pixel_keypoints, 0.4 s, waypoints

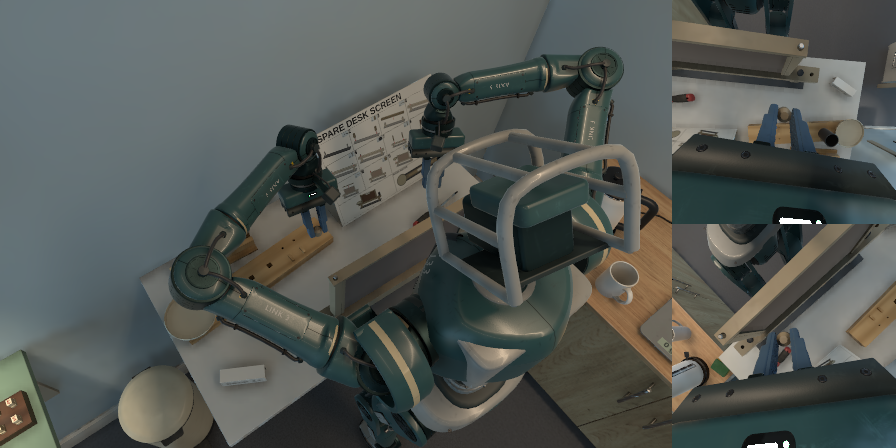R 217 -96 1066, 2 82 57, -100 5 -4, 18. L -40 9 989, 14 74 65, -90 38 -23, 18. Base. Camera 1220, 0 -51 -86

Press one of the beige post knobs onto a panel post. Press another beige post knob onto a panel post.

R637363479639435482632438480 L483490448491559455499551453
